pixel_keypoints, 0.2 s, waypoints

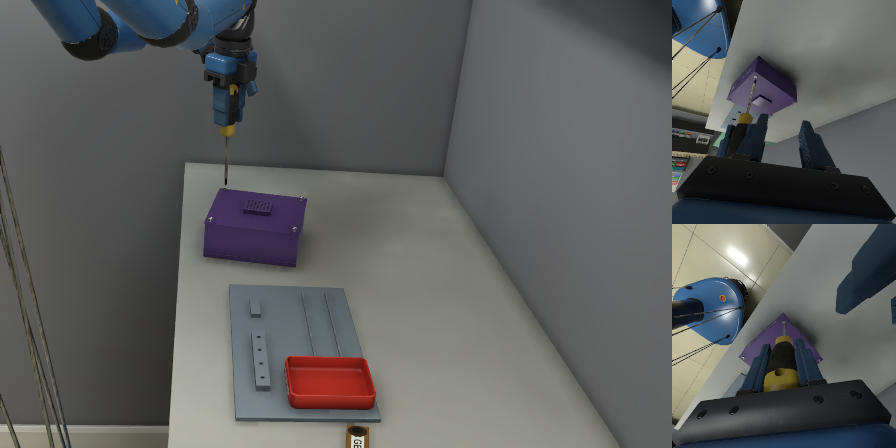R -203 -203 1694, -10 90 42, 55 -30 78, 32. L -192 -264 1783, 31 95 -7, 82 -23 52, 44. Base. Camera 735, 11 -91 -40

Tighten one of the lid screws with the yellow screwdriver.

R400238492395334498398329485 L385217499417297499389304500 B500500500
